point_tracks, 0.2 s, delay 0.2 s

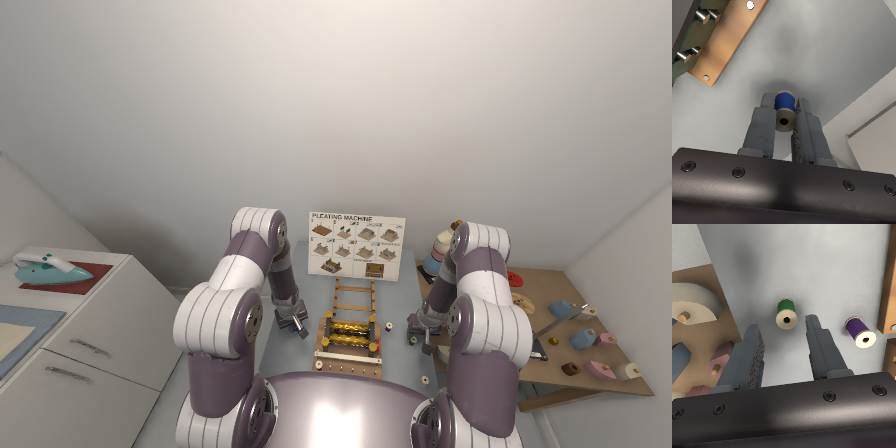R 289 399 802, 0 72 70, -99 -7 7, 43. L -144 359 789, 0 72 70, -92 28 -29, 20. Base. Camera 916, 0 -72 -69
0: (425.2, 320.9, 0.718)
1: (424.8, 335.6, 0.799)
2: (406.8, 333.7, 0.804)
10: (289.5, 309.6, 0.706)
11: (288.6, 327.3, 0.783)
12: (299.8, 322.6, 0.795)
base: (0.000, 0.000, 0.000)

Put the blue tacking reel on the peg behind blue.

10: (306.2, 340.3, 0.640)
11: (304.7, 354.7, 0.720)
12: (314.1, 353.2, 0.724)
